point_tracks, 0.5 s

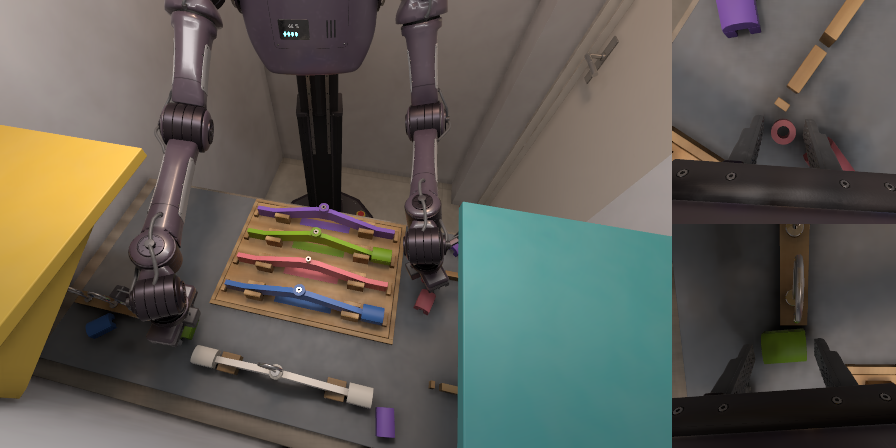R -340 223 675, -24 50 84, 13 -84 53, 63. L 230 130 753, 30 43 85, 31 80 -51, 42. Base. Camera 1595, -1 -54 -84
0: (170.2, 309.5, 0.574)
1: (174.2, 343.0, 0.653)
2: (189.2, 305.2, 0.697)
10: (425.6, 259.6, 0.650)
11: (433.8, 286.7, 0.737)
12: (422.3, 264.4, 0.768)
base: (0.000, 0.000, 0.000)

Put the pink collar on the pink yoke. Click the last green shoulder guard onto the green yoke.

0: (170.8, 310.3, 0.577)
1: (179.4, 331.7, 0.669)
2: (185.4, 316.6, 0.686)
10: (425.2, 260.2, 0.653)
11: (429.5, 279.5, 0.750)
12: (425.8, 272.4, 0.760)
